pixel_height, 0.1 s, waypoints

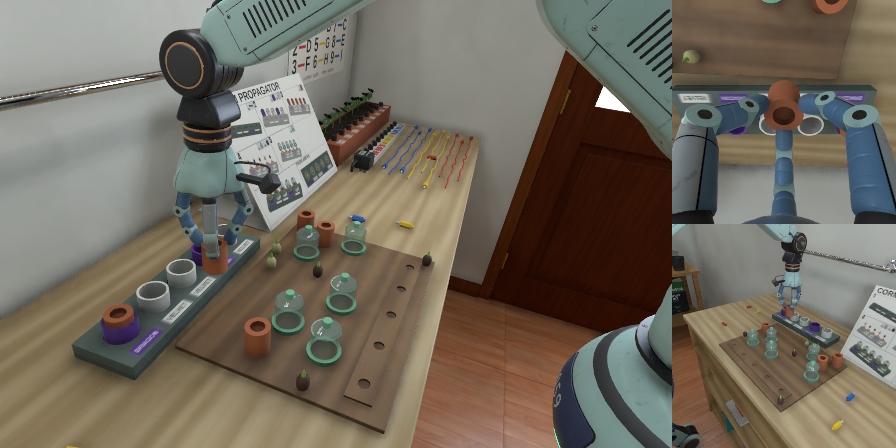R -145 342 515, 1 100 0, -75 1 -66, 31, tips 0 -24 146, 21 12 146, -20 12 147. Base. Camera 481, 5 49 87, 99 -11 0

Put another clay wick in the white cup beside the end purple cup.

R153245133500500501486t500507497i491495496m511493495 B500500500
